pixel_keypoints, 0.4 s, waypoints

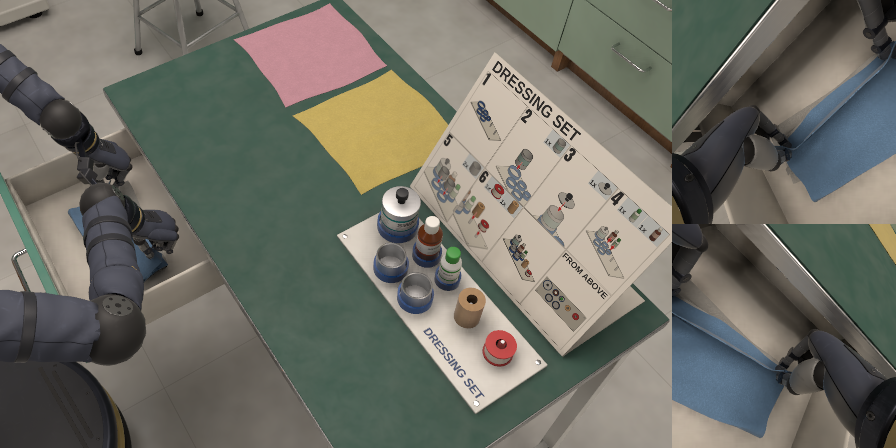R -362 53 1406, -19 68 71, 76 -35 54, 0, tips 13 40 124, 19 51 126, 6 45 63, -10 43 56, -22 42 51. L -479 -69 1500, -31 67 67, -83 15 -54, 0, tips 11 -39 124, 17 -51 125, 6 -45 63, -10 -43 56, -22 -42 51. Base. Camera 1895, 0 -58 -82

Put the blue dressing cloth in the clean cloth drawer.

R318476499312541499324535501t502485500i497515500m500499506r500496505l501497505 L279387499268451499281448501t503513500i498481501m500499507r500502507l501503505 B500500500
